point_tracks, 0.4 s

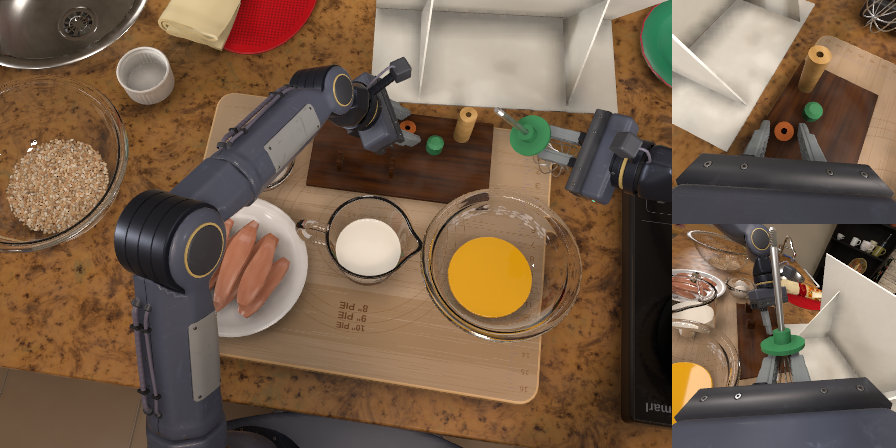R 275 -117 916, -74 -32 59, 35 -93 -7, 17. L 114 -157 1066, 60 9 79, 29 90 -32, 40. Base. Camera 1914, -2 -33 -94
0: (619.2, 161.6, 0.845)
1: (528.4, 150.7, 0.917)
2: (538.2, 125.9, 0.915)
10: (363.5, 108.9, 0.971)
11: (411.8, 141.7, 1.057)
12: (399.8, 110.0, 1.076)
base: (0.000, 0.000, 0.000)

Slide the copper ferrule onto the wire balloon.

0: (619.3, 161.5, 0.845)
1: (530.6, 145.0, 0.916)
2: (536.0, 131.4, 0.915)
10: (363.4, 108.7, 0.971)
11: (407.7, 130.9, 1.063)
12: (403.7, 120.3, 1.069)
